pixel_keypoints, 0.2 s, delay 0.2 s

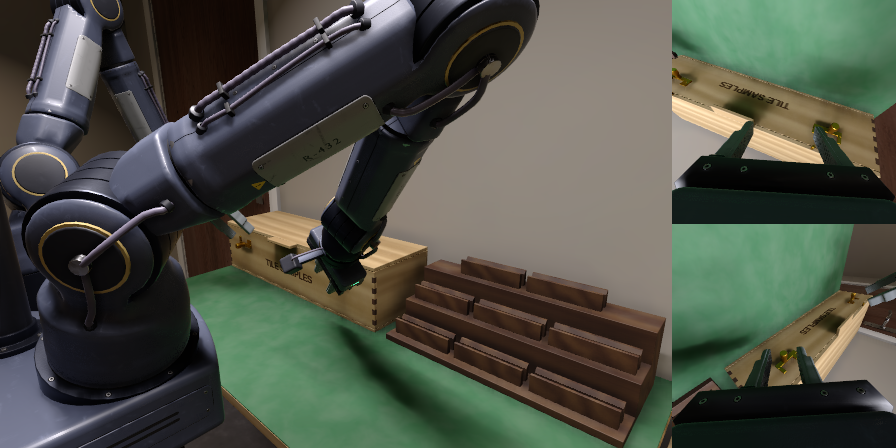R -18 100 763, -18 47 87, -51 -80 32, 35. L -236 16 991, 62 67 40, -64 14 76, 86. Base. Camera 412, -3 -97 -25

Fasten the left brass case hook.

R502539500 L359455562386515531401498544 B500500500
